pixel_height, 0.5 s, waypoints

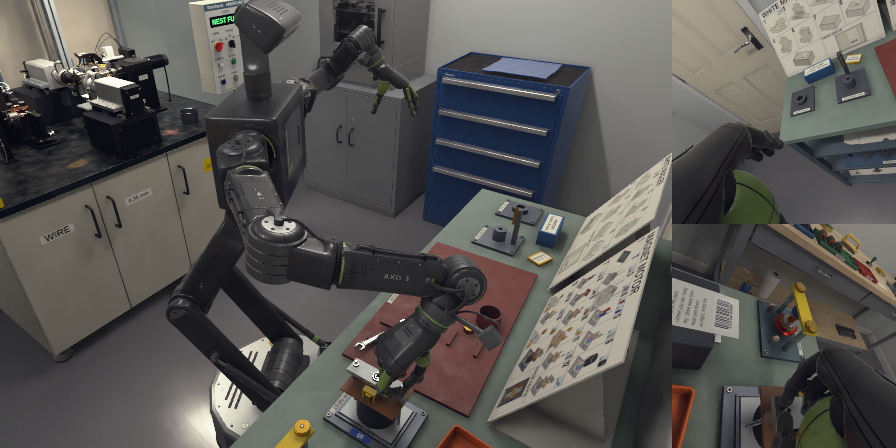R 100 665 524, 0 100 -1, -92 0 -40, 0, tips 15 36 106, 19 56 108, 6 45 63, -10 43 56, -22 42 51. L 166 469 1375, 0 100 0, -99 0 15, 96, tips 15 12 123, 21 -106 124, 4 -106 125, -13 -107 122, -28 -104 102. Base. Camera 775, -1 53 85, 100 1 0

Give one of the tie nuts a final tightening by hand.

R399390108501454500507t500495501i499505500m500500501r500500500l501499501 L393110306t500500500 B500500500
